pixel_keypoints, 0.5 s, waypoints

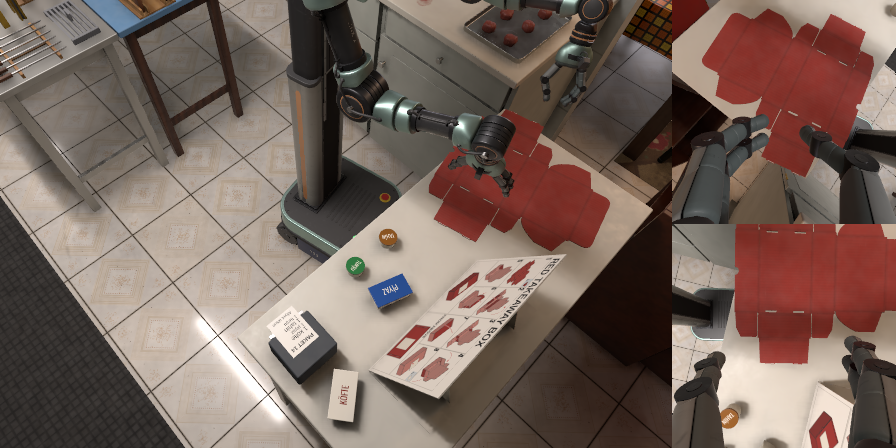R 359 -117 1211, 17 25 95, 87 42 -26, 126, tips 0 -75 146, 12 74 147, -12 74 147. L 609 -348 1341, -15 81 57, -98 -20 2, 33, tips 0 26 146, 12 -24 147, -12 -24 147. Base. Camera 2024, 1 -49 -87

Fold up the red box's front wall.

R635445592t500500500i500500500m500500500 L719294580693349576713355576t500500500i500500500m500500500
